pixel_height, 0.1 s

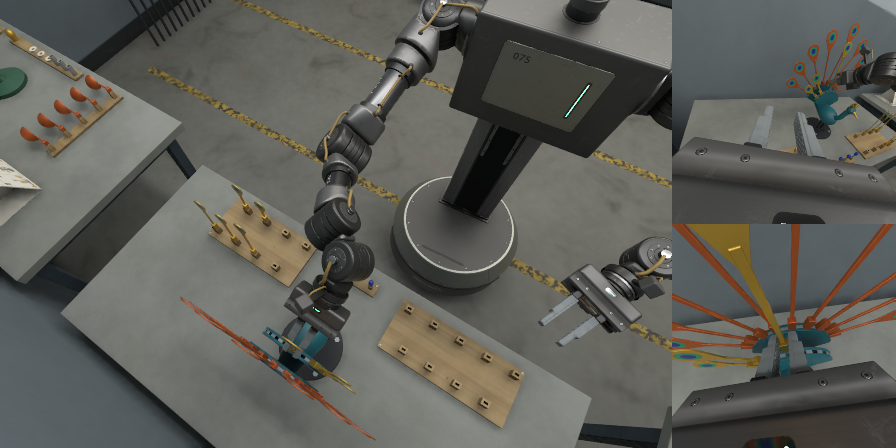R -108 754 102, -52 58 -63, -82 -14 55, 13. L 357 684 120, -83 20 -53, -54 0 84, 30. Base. Camera 1031, -3 90 44, 100 4 0

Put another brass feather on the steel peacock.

R293346275501500500495 L554329346
